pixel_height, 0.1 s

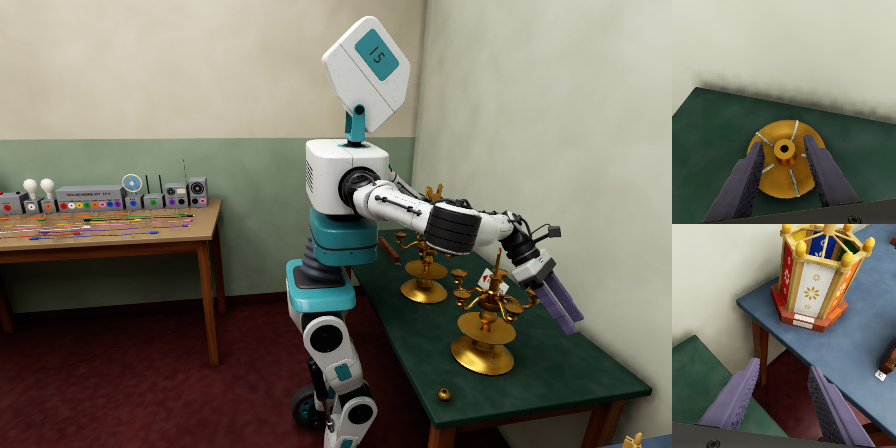R 546 496 744, 53 71 -47, -66 0 -75, 59. L 561 698 1803, 58 71 40, 57 0 -82, 48. Base. Camera 741, 1 34 94, 100 -2 0

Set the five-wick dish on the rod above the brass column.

R572321245 L444235032500500500500 B500500500
